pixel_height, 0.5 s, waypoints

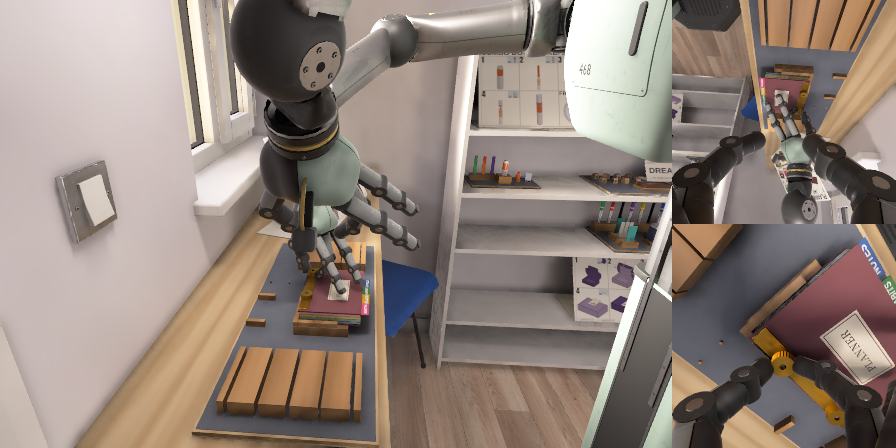R -46 381 693, -1 100 0, 74 0 -67, 14, tips 0 -18 144, 23 93 137, 0 14 146, -23 93 137. L -19 183 430, 6 82 57, -100 0 10, 30, tips 0 25 145, 23 -103 129, 0 -23 146, -23 -102 129. Base. Camera 455, 0 38 92, 100 0 0

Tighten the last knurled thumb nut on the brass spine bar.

R312267074500520500507t500495500i500504497m500504500r500505497 L319226272500500500501t500500500i500500501m500500500r500500500 B500500500
